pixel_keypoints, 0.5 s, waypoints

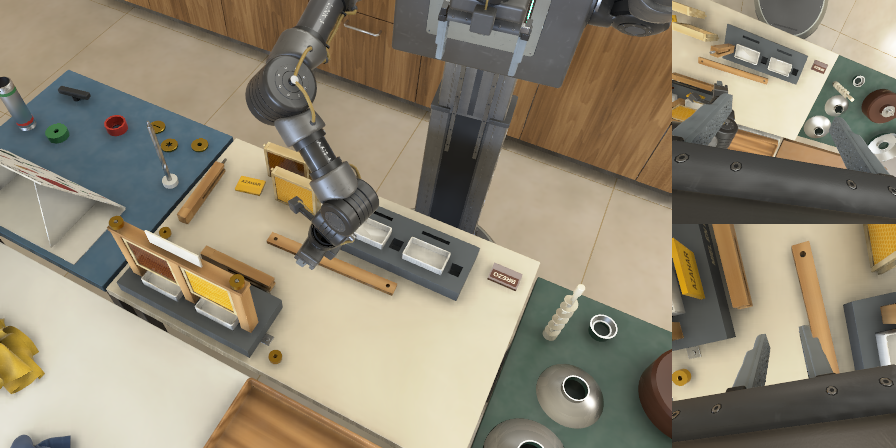R -65 66 1300, -32 34 88, 48 -75 46, 34. L 231 -272 963, 1 58 82, 93 29 -22, 110. Base. Camera 1210, -1 -58 -82

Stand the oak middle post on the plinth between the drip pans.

R444539513416570506428543508 L653154500 B500500500
